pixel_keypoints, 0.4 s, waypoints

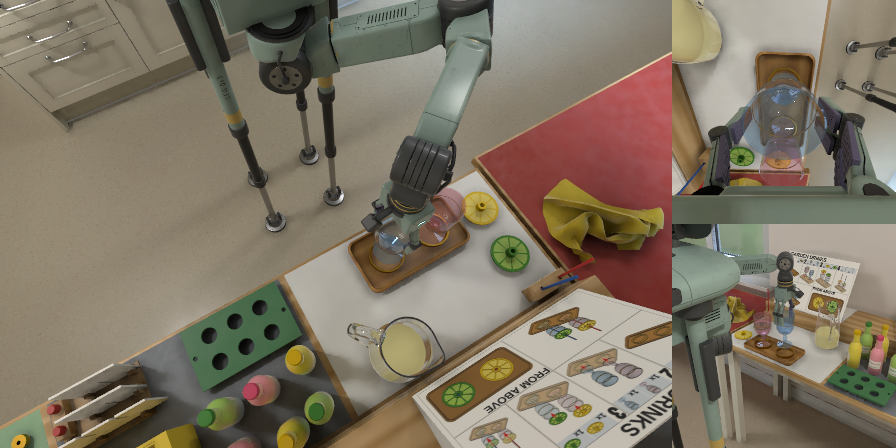R 120 11 766, 1 38 93, -52 -79 32, 81. Base. Camera 905, -1 -37 -93

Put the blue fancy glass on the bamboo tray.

R565479542570541538545488533 B500500500
